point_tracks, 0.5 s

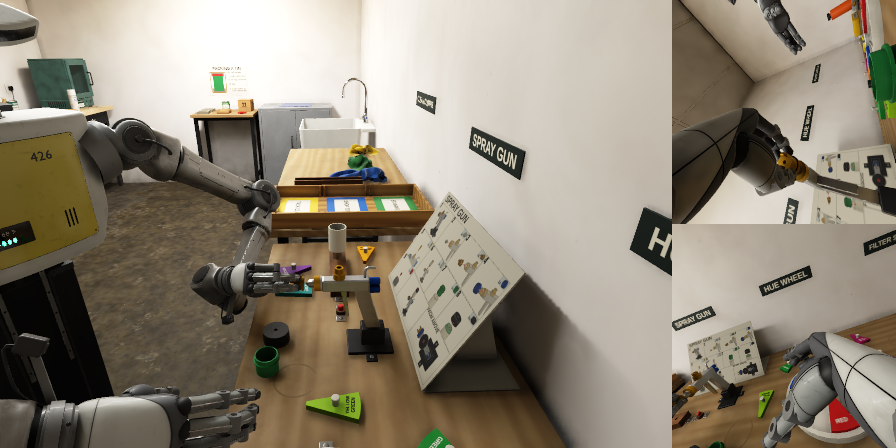R -163 219 491, 34 18 92, 94 0 -35, 104, tips 9 -10 133, 25 112 135, 6 113 135, -11 113 131. L -87 126 804, 100 -1 3, -3 25 97, 18, tips 16 -34 134, 26 -68 135, 6 -69 135, -11 -47 60. Base. Camera 596, -1 -92 -40
0: (128.8, 422.6, 0.380)
1: (169.7, 387.0, 0.512)
2: (249.0, 402.2, 0.469)
3: (0.009, -0.010, 0.133)
4: (0.025, 0.112, 0.135)
5: (0.006, 0.113, 0.135)
6: (-0.011, 0.113, 0.131)
10: (235.8, 283.9, 0.801)
11: (294.1, 283.9, 0.823)
12: (292.7, 282.0, 0.786)
13: (0.016, -0.034, 0.134)
14: (0.026, -0.068, 0.135)
15: (0.006, -0.069, 0.135)
16: (-0.011, -0.047, 0.060)
base: (0.000, 0.000, 0.000)

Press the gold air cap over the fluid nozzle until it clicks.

0: (128.8, 422.7, 0.380)
1: (169.6, 387.2, 0.512)
2: (249.0, 402.4, 0.469)
5: (0.007, 0.113, 0.135)
10: (241.3, 285.8, 0.803)
11: (299.1, 282.9, 0.816)
12: (298.1, 282.9, 0.793)
13: (0.015, -0.045, 0.131)
14: (0.025, -0.063, 0.134)
15: (0.006, -0.062, 0.133)
